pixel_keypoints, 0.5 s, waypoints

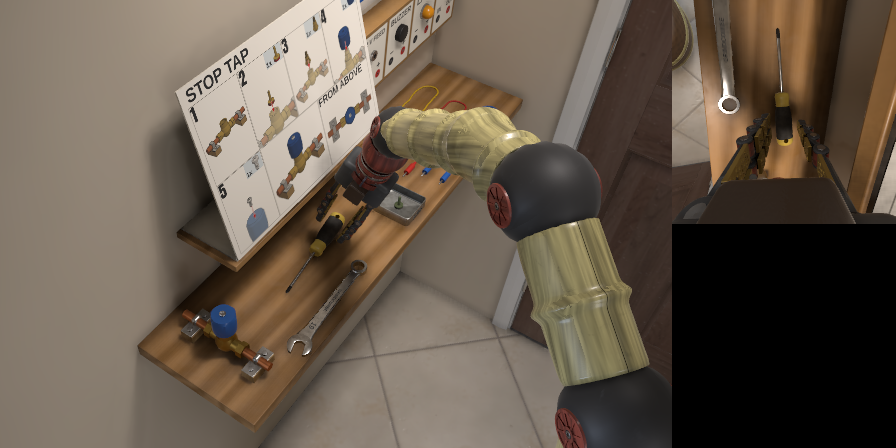R -1 -6 1329, -35 49 80, -81 -58 0, 42. Camera 1040, 3 -67 -74

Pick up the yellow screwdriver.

R514459522505523520478496521
